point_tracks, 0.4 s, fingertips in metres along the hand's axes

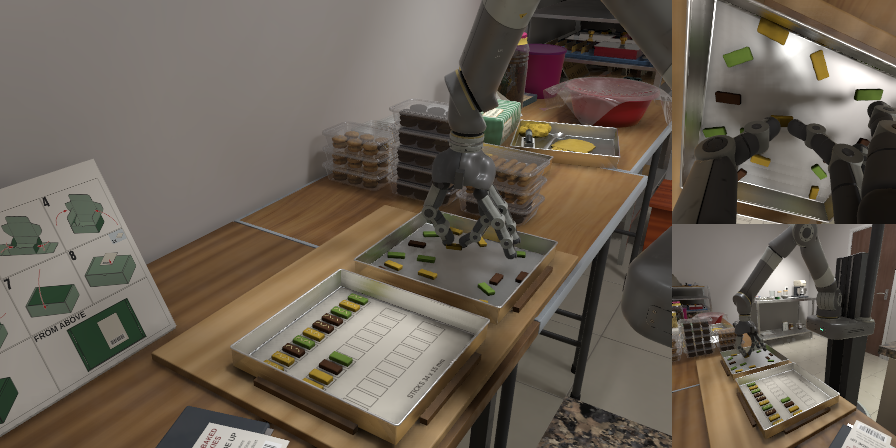R 230 22 1224, -1 90 43, 95 14 -27, 8, tips 0 -17 175, 30 105 172, 0 15 177, -30 102 173. Camera 608, -1 -90 -43
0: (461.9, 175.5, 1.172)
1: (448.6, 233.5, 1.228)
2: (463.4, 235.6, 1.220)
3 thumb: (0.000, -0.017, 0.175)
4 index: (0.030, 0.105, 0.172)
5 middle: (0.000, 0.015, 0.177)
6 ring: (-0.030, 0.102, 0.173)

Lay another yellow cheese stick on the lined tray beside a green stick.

0: (460.2, 173.1, 1.166)
1: (449.8, 232.2, 1.219)
2: (460.5, 233.2, 1.215)
3 thumb: (0.000, -0.013, 0.173)
4 index: (0.030, 0.098, 0.176)
5 middle: (0.000, 0.009, 0.175)
6 ring: (-0.030, 0.098, 0.175)
